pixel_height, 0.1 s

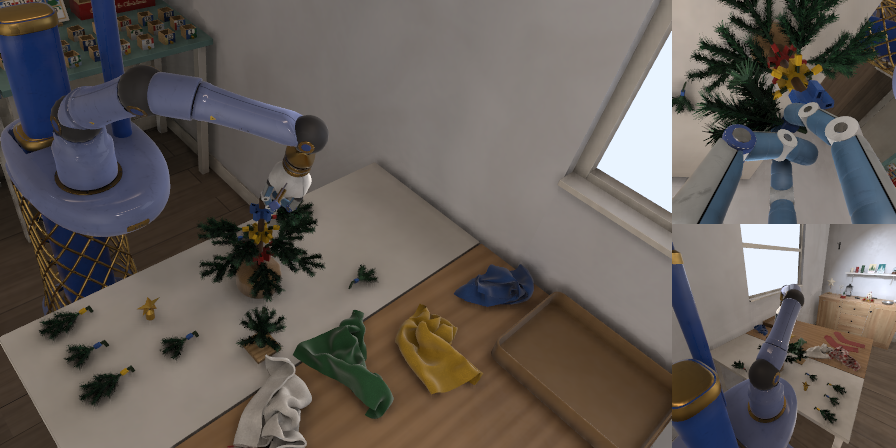R -17 888 983, -19 96 22, -63 -29 72, 11, tips 0 20 119, 10 3 148, -9 2 148. Base. Camera 1211, 9 68 72, 99 -13 0

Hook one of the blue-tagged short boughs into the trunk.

R276206315503496498501t500500500i480497490m520497490 B500500500
